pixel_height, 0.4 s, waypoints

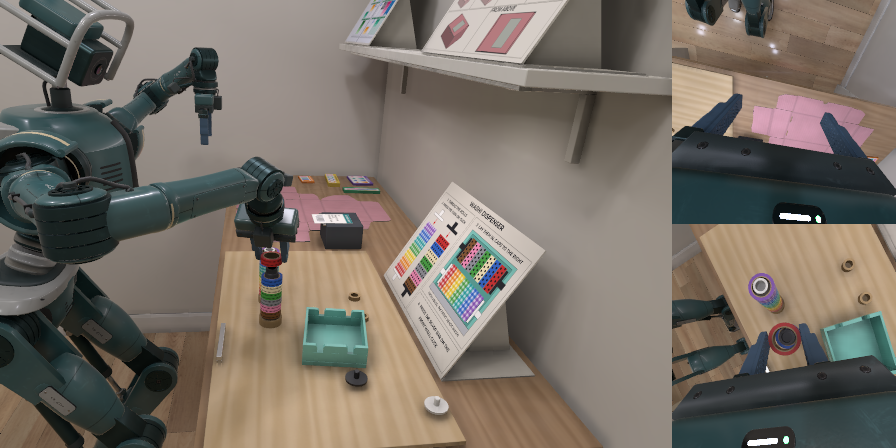R -101 413 894, 4 88 48, 100 0 -10, 42. L -353 288 1397, 0 100 0, -16 0 99, 110. Base. Camera 581, 2 36 93, 100 -7 0

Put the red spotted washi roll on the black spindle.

R271258157501500501491 L205135293 B500500500
